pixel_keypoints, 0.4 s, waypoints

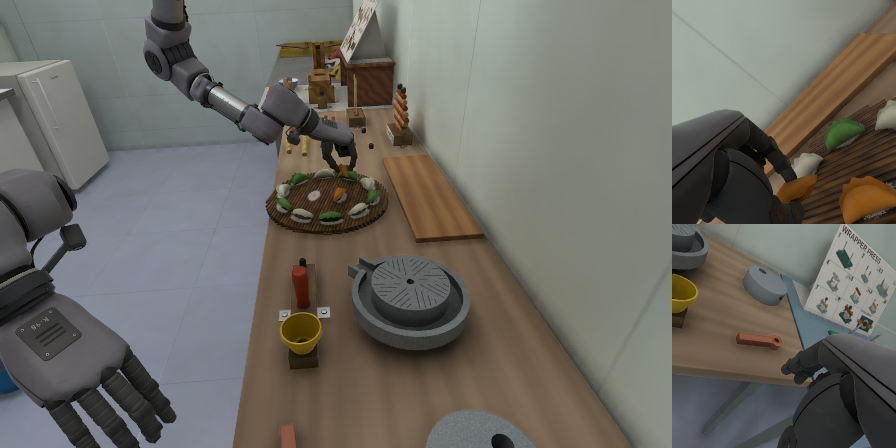R -235 192 412, 4 84 54, 88 23 -42, 96, tips 15 -12 123, 26 105 124, 5 106 125, -16 106 122, -40 102 103. L 21 -148 967, 20 70 69, -97 22 6, 7, tips 15 -30 124, 22 -61 125, 5 -43 69, -12 -41 61, -27 -39 56. Base. Camera 483, -4 -84 -54

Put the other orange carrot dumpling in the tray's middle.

R242645500255727500323794500 L467370482475432482482430482t501497499i500503499m500500500r500500501l500500500
